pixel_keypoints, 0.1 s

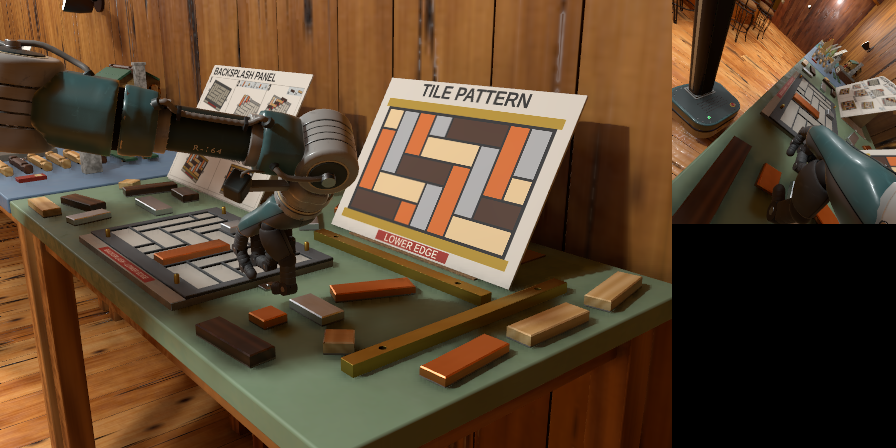R -91 83 891, -1 95 32, -63 -25 74, 27, tips 17 18 107, 16 76 108, 6 44 74, -10 40 66, -21 39 60. Base. Camera 1232, -2 -96 -29

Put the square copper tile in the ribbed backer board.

R428475501442617498420599502t500500500i500500500m500500500r500500499l500500500
